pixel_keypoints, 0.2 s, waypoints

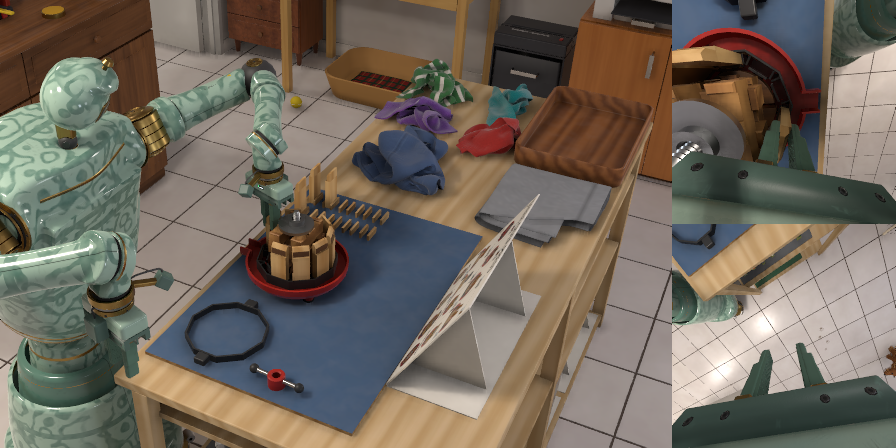R -337 219 1435, 0 82 58, 71 41 -57, 34. L -148 -3 2058, 0 82 58, -71 -40 58, 13. Base. Camera 1297, 1 -82 -57

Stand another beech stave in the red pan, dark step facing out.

R278618500 L432433501432496499437502503 B500500500
